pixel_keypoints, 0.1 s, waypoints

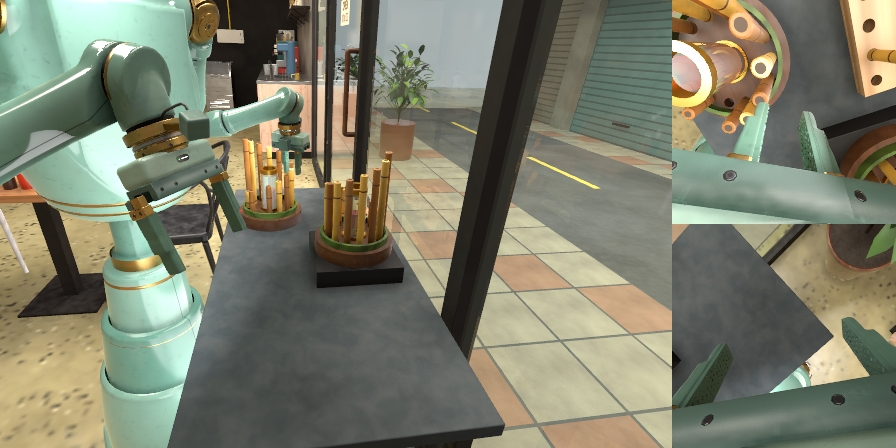R -165 22 477, 35 90 27, -38 40 -84, 110. L -140 -174 1183, 0 86 51, 91 22 -36, 31. Base. Camera 567, 3 -90 -44

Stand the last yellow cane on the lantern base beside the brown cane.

R329393502 L490363516496421503485415515 B500500500
